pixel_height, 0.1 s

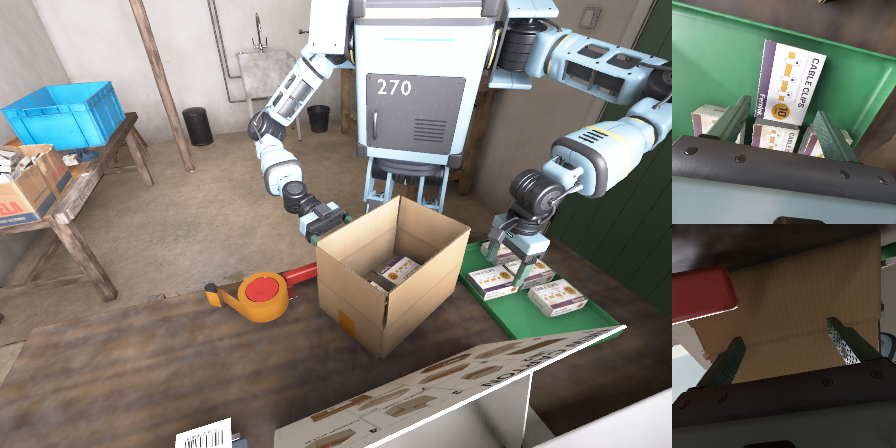R 17 495 591, 67 21 -72, 73 -1 68, 100. L 384 528 531, -1 100 0, -28 0 96, 78. Base. Camera 586, -1 59 81, 100 2 0

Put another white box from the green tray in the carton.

R346242091500500500500 L500274034500500500500 B500500500
